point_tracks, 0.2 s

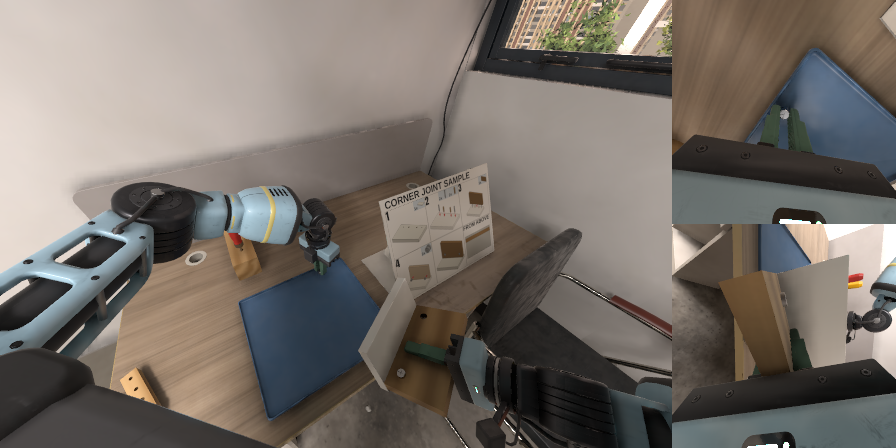R 150 246 429, -72 8 69, -42 -84 -35, 18. L -48 137 688, -1 75 66, 78 41 -46, 13. Base. Camera 579, 0 -76 -66
0: (488.0, 376.4, 0.346)
1: (416.2, 357.9, 0.435)
2: (410.3, 345.4, 0.422)
10: (317.7, 240.4, 0.609)
11: (323.5, 270.3, 0.681)
12: (315.6, 265.0, 0.696)
base: (0.000, 0.000, 0.000)

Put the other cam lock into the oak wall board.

0: (488.5, 376.7, 0.345)
1: (415.1, 354.9, 0.431)
2: (412.0, 348.3, 0.424)
10: (317.6, 234.5, 0.592)
11: (322.3, 264.9, 0.666)
12: (317.2, 261.5, 0.676)
